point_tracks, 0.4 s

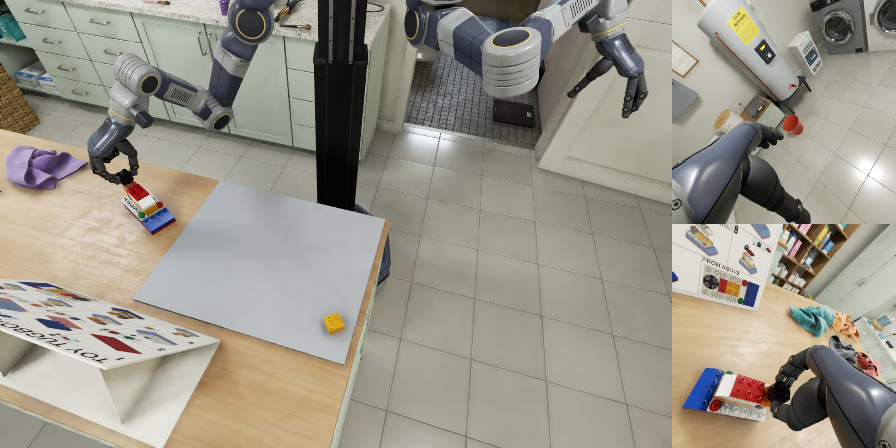R -501 -117 868, -3 65 76, -83 41 -37, 24, tips 14 27 124, 24 65 125, 6 66 125, -11 42 56, -22 42 51. L 594 -274 830, -2 65 76, -76 -50 41, 96, tips 15 12 123, 21 -106 124, 4 -106 125, -13 -107 122, -28 -104 102. Base. Camera 702, 2 -65 -76
0: (98.9, 130.7, 0.777)
1: (132.2, 170.0, 0.877)
2: (112.6, 176.7, 0.860)
3: (0.014, 0.027, 0.124)
4: (0.024, 0.065, 0.125)
5: (0.006, 0.066, 0.125)
6: (-0.011, 0.042, 0.056)
7: (-0.022, 0.042, 0.051)
10: (632.2, 47.1, 0.739)
11: (572.2, 92.0, 0.854)
12: (626.6, 110.8, 0.806)
13: (0.015, 0.012, 0.123)
14: (0.021, -0.106, 0.124)
15: (0.004, -0.106, 0.125)
16: (-0.013, -0.107, 0.122)
17: (-0.028, -0.104, 0.102)
base: (0.000, 0.000, 0.000)

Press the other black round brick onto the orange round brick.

0: (100.9, 130.9, 0.784)
1: (130.2, 172.4, 0.878)
2: (117.1, 176.3, 0.868)
3: (0.017, 0.051, 0.116)
4: (0.022, 0.053, 0.121)
5: (0.006, 0.056, 0.121)
6: (-0.011, 0.043, 0.056)
